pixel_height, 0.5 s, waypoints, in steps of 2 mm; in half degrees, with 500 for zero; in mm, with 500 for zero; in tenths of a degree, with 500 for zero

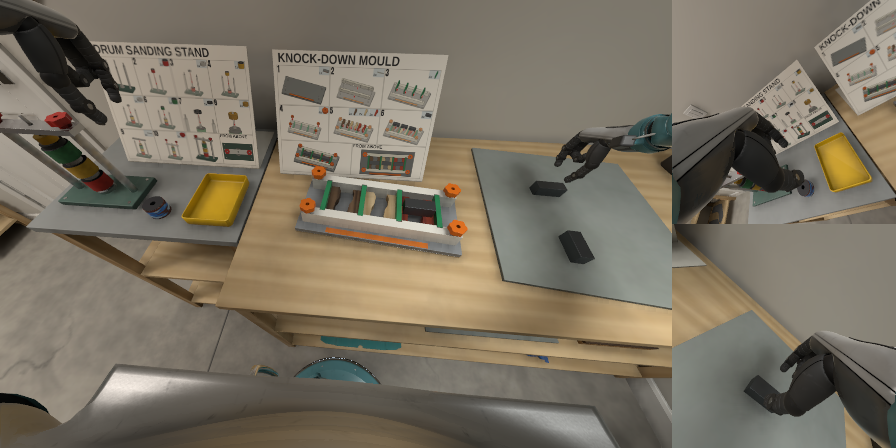R 563 377 423, -1 100 0, 13 0 99, 26, tips 15 19 124, 15 75 126, 6 43 74. L -335 167 328, 0 100 1, 18 1 -98, 26, tips 15 -18 124, 15 -76 125, 6 -43 74. Base. Camera 1292, 0 82 57, 100 0 0

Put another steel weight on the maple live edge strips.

R562175446500500499499t499500500i500500500m500500500 L102101563500500500501t500500500i499500500m500500499 B500500500
